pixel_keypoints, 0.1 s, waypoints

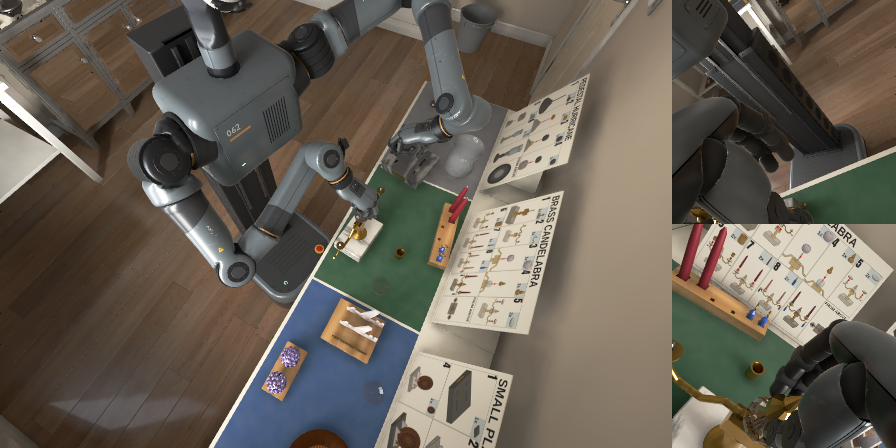R 77 -43 917, 3 44 90, 87 43 -24, 19, tips 15 28 123, 25 63 125, 6 64 125, -13 41 58. L 209 -209 920, 0 44 90, 96 25 -12, 45, tips 17 -16 124, 26 -77 125, 6 -78 125, -13 -40 67. Base. Camera 996, 0 -45 -89

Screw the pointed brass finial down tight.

R528440499522472497528478501t503511497i499492498m500495498r500501499 L581346501583396499558387501t500500500i500500500m500500500r500500500 B500500500
